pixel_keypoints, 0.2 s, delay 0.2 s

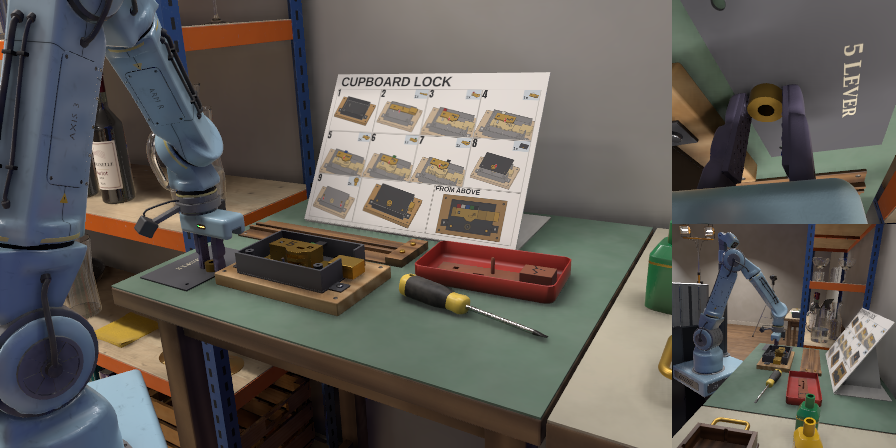R -209 60 993, 7 94 32, -81 -14 57, 24. Base. Camera 375, -7 -94 -32

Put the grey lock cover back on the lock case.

R359439497374547504366544491 B500500500
